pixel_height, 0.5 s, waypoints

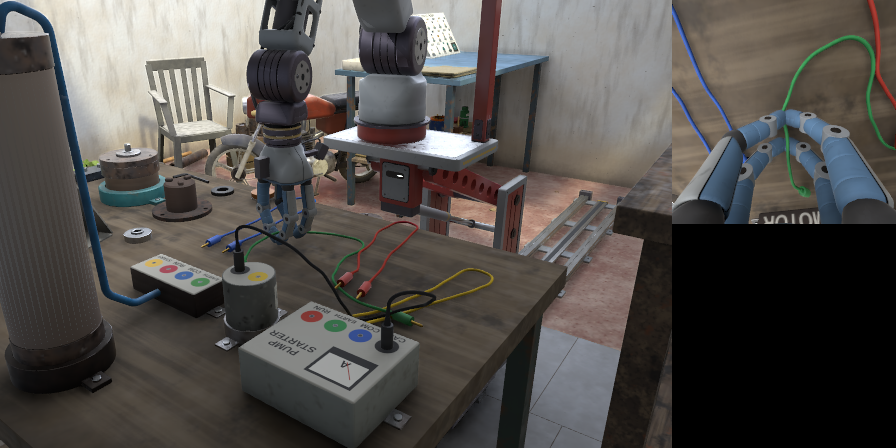R -86 367 875, 0 100 0, 71 0 -71, 0, tips 18 -3 146, 18 7 147, -18 4 148, -18 -4 147. Camera 395, 0 38 93, 100 1 0

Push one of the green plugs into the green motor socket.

R287236017500500500515t500483500i500512499m500515499r500485499
